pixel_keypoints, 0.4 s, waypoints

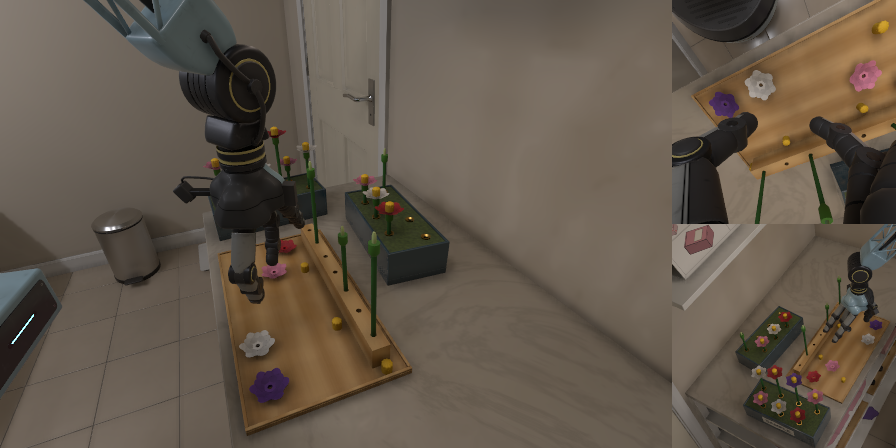R -112 72 559, 4 85 53, 13 -53 84, 60, tips 0 -43 175, 30 125 157, 0 41 178, -30 124 157. Camera 479, -5 -86 -51

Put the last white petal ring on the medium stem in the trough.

R402557513408680505423618513t500500500i500500500m500501500r500500500
